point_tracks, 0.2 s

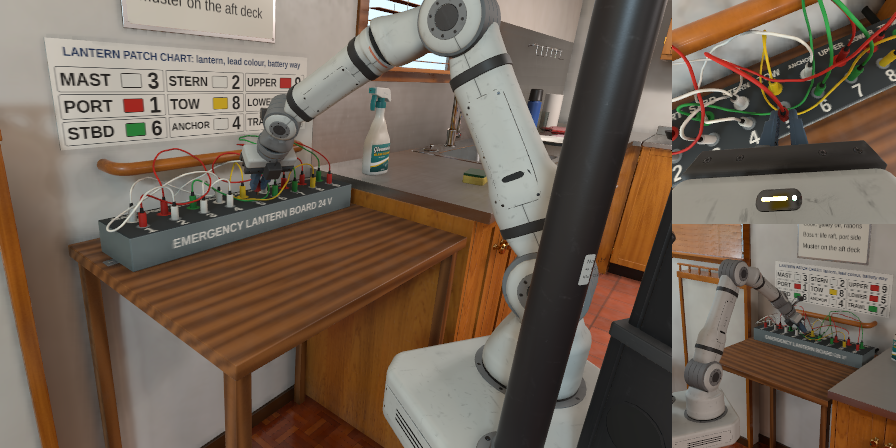R -182 -94 1047, -36 51 78, 87 -11 48, 13. Base. Camera 392, 6 -94 -33
0: (270.3, 150.2, 0.953)
1: (250.8, 183.4, 1.039)
2: (264.4, 182.4, 1.055)
base: (0.000, 0.000, 0.000)

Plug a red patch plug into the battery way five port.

0: (269.6, 153.6, 0.958)
1: (252.0, 186.5, 1.045)
2: (262.7, 185.6, 1.057)
